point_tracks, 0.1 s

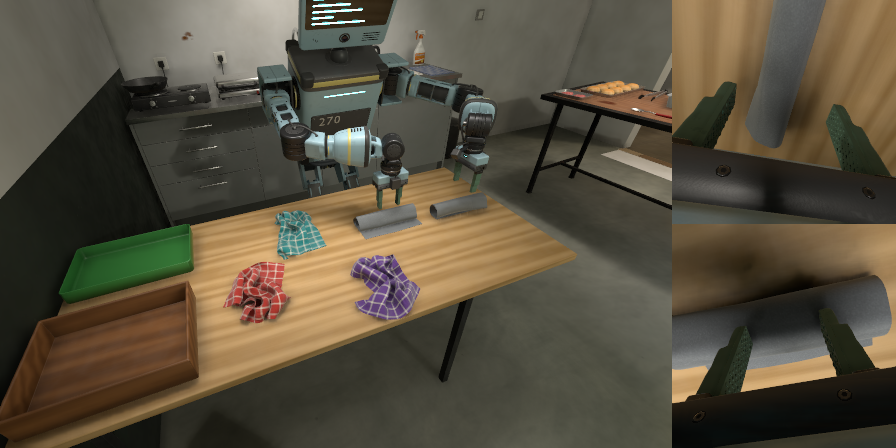R 186 -75 1135, 4 81 58, 94 -23 25, 60. L 454 -145 1134, 3 81 59, -35 -55 76, 80. Base. Camera 681, -4 -81 -59
0: (389.7, 171.0, 1.065)
1: (377.5, 204.2, 1.125)
2: (397.8, 199.5, 1.145)
10: (471.2, 149.9, 1.063)
11: (454.7, 175.8, 1.172)
12: (473.3, 188.4, 1.096)
base: (0.000, 0.000, 0.000)

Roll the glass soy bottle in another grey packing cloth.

0: (389.7, 171.8, 1.067)
1: (377.4, 204.9, 1.127)
2: (397.7, 200.2, 1.147)
10: (471.2, 149.9, 1.063)
11: (454.7, 175.8, 1.172)
12: (473.3, 188.5, 1.096)
